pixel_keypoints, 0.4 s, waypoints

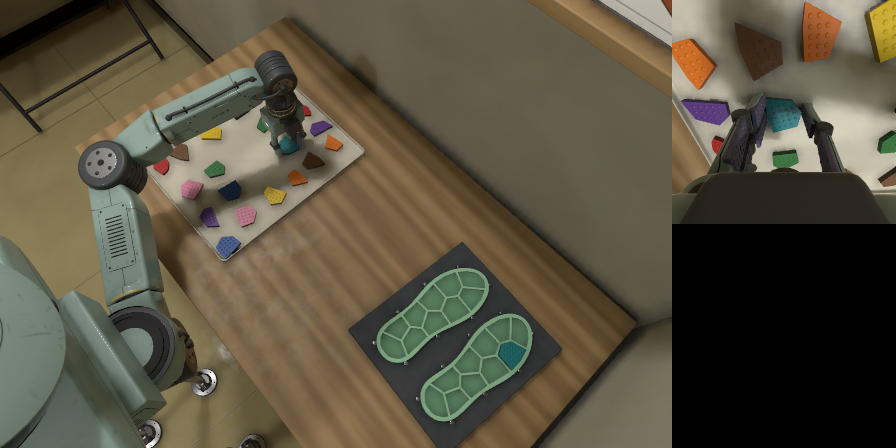R -118 -194 1108, 0 41 91, -79 56 -25, 46. Base. Camera 962, 0 -40 -91

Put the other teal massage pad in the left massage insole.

R448328473462366475444385477 B500500500
